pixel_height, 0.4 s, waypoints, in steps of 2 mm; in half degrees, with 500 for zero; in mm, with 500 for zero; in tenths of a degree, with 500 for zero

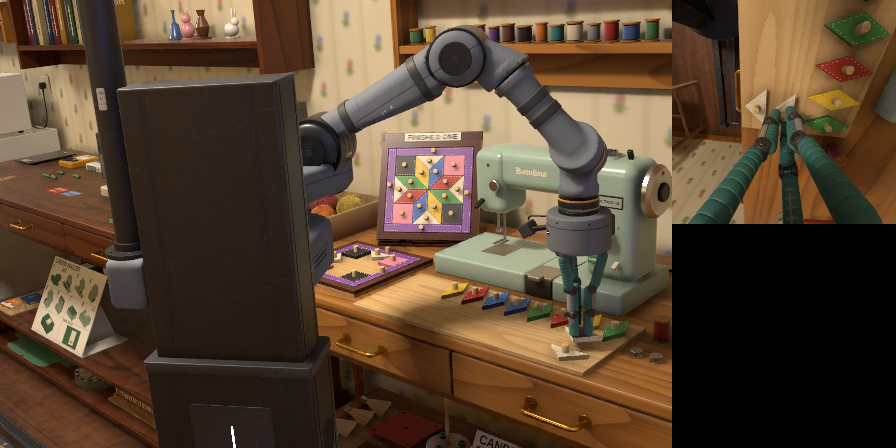R 358 568 1249, 1 100 0, -7 0 100, 10. Base. Camera 1376, -2 28 96, 100 8 0

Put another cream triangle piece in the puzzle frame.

R556303417500522501491 B500500500
